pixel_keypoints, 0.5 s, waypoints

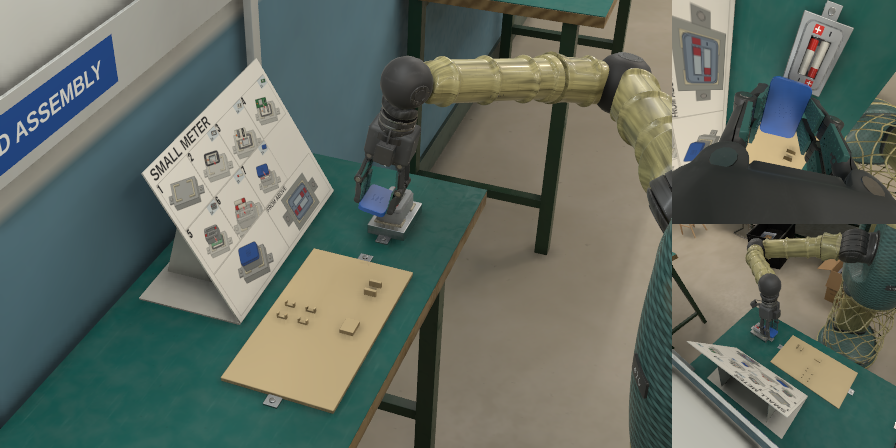R 76 -54 1853, -17 77 61, 92 35 -18, 48. Camera 1936, -1 -81 -58

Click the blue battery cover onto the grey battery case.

R559358536543438534572447532
